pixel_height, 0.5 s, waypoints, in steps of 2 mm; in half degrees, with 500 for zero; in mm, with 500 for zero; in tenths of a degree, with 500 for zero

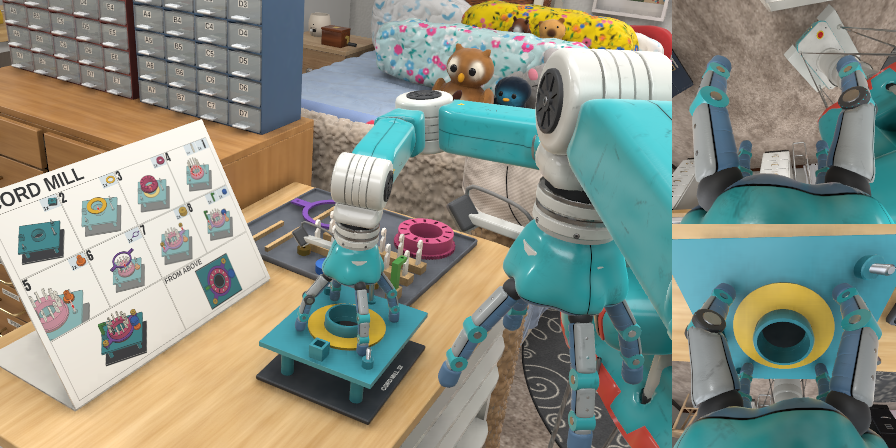R 47 569 847, -3 100 -1, 96 3 27, 125, tips 0 -69 123, 69 0 123, 0 70 123, -69 0 123. L 177 335 439, 0 100 0, -9 0 100, 126, tips 0 73 123, 73 0 123, 0 -73 123, -73 0 123. Base. Camera 1380, 2 44 90, 100 -5 0

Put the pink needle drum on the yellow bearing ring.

R353287427500502500499t500499500i500500500m500499500r500500500 B500500500
